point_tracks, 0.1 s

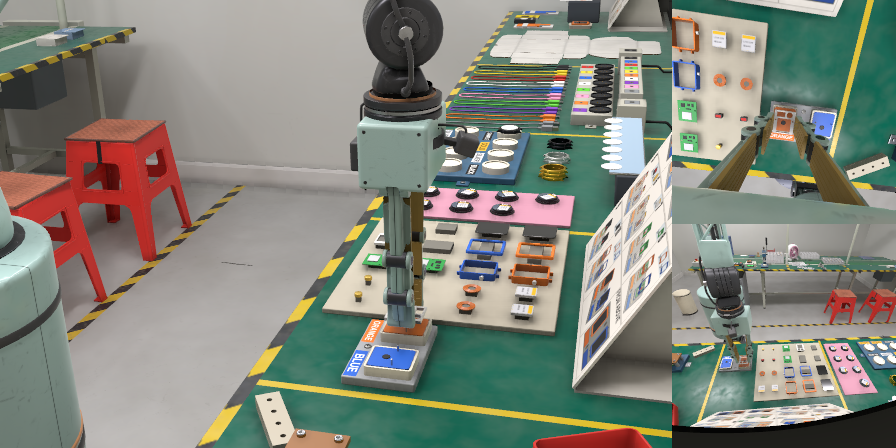R 87 93 1131, 4 93 37, -29 37 -88, 39. Camera 1371, -4 -93 -37
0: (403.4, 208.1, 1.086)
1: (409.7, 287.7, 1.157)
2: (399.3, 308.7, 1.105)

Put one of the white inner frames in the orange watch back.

0: (403.3, 211.2, 1.088)
1: (409.6, 291.0, 1.157)
2: (399.6, 311.2, 1.107)
